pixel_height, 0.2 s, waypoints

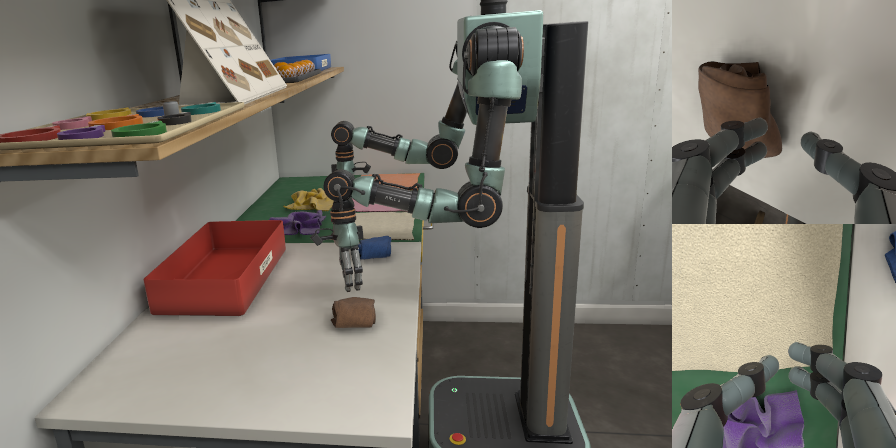R 1 526 1742, 0 100 0, -17 0 -99, 8, tips 0 -13 145, 12 12 147, -12 11 146. L -7 558 1195, 3 99 -16, -22 16 96, 28, tips 0 23 145, 12 -22 146, -12 -22 147. Base. Camera 630, -2 32 95, 100 7 0

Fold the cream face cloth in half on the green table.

R347202104500500500501t500500500i500500499m500500500 L347271097518517502500t500501501i500500500m500500500 B500500500
